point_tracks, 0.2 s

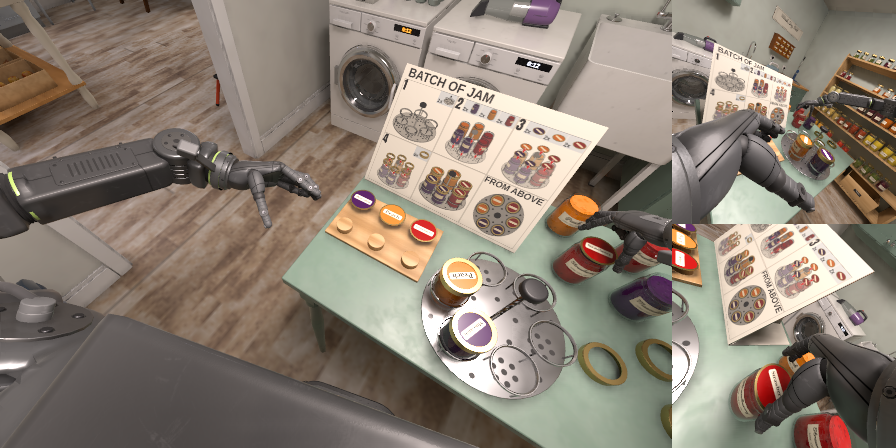R 522 43 560, 0 57 82, -12 -81 57, 81, tips 12 -9 104, 20 87 105, 6 88 105, -8 34 55, -18 33 50. L -71 -30 470, 62 78 -12, -76 54 -37, 81, tips 13 11 103, 18 -85 105, 3 -89 106, -11 -90 103, -23 -85 87. Base. Camera 600, 0 -57 -82
0: (657.5, 207.3, 0.461)
1: (618.4, 268.1, 0.531)
2: (585.0, 224.0, 0.588)
3: (0.012, -0.009, 0.104)
4: (0.020, 0.087, 0.105)
5: (0.006, 0.088, 0.105)
6: (-0.008, 0.034, 0.055)
7: (-0.018, 0.033, 0.050)
10: (249.7, 150.6, 0.484)
11: (266.1, 221.5, 0.451)
12: (315.7, 189.8, 0.488)
13: (0.013, 0.011, 0.103)
14: (0.018, -0.085, 0.105)
15: (0.003, -0.089, 0.106)
16: (-0.011, -0.090, 0.103)
17: (-0.023, -0.085, 0.087)
base: (0.000, 0.000, 0.000)

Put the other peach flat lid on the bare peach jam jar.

0: (640.7, 191.8, 0.451)
1: (601.5, 256.0, 0.521)
2: (572.0, 212.1, 0.578)
4: (0.020, 0.088, 0.105)
5: (0.005, 0.088, 0.106)
6: (-0.008, 0.034, 0.056)
10: (249.6, 150.7, 0.484)
11: (266.0, 221.6, 0.451)
12: (315.7, 189.8, 0.488)
13: (0.013, 0.011, 0.104)
14: (0.018, -0.089, 0.104)
17: (-0.023, -0.088, 0.085)
